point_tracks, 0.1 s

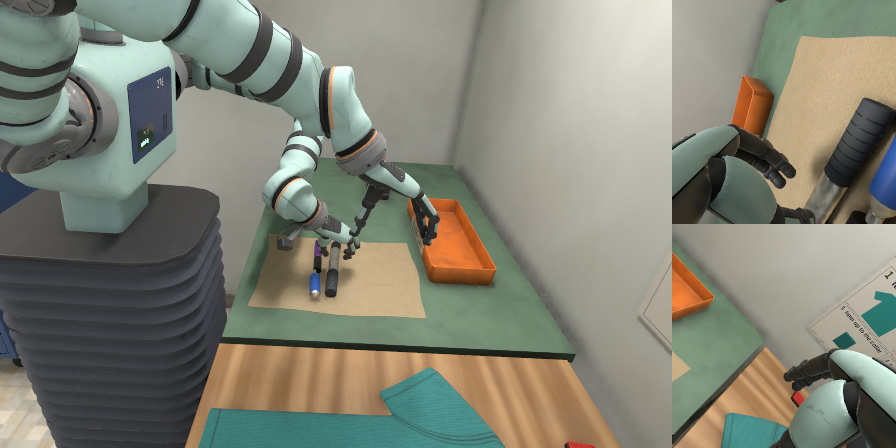R 76 12 585, -7 87 49, 100 6 3, 81, tips 13 -10 103, 18 89 104, 3 90 105. L 1 63 893, -5 57 82, -100 -6 -1, 30, tips 12 -18 105, 18 -60 106, 4 -61 105. Base. Camera 1357, 6 -87 -49
0: (402.2, 149.2, 0.526)
1: (353.8, 229.1, 0.584)
2: (425.4, 233.6, 0.586)
3: (0.013, -0.010, 0.103)
4: (0.018, 0.089, 0.104)
5: (0.003, 0.090, 0.105)
10: (338.4, 220.0, 0.794)
11: (323.6, 251.6, 0.893)
12: (347.0, 253.1, 0.893)
13: (0.012, -0.018, 0.105)
14: (0.018, -0.060, 0.106)
15: (0.004, -0.061, 0.105)
base: (0.000, 0.000, 0.000)

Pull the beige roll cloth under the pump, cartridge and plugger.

0: (400.7, 147.9, 0.526)
1: (352.6, 228.1, 0.584)
2: (424.3, 232.4, 0.586)
10: (337.9, 219.3, 0.795)
11: (323.3, 251.1, 0.893)
12: (346.6, 252.5, 0.893)
13: (0.013, -0.018, 0.105)
14: (0.018, -0.060, 0.105)
15: (0.004, -0.060, 0.105)
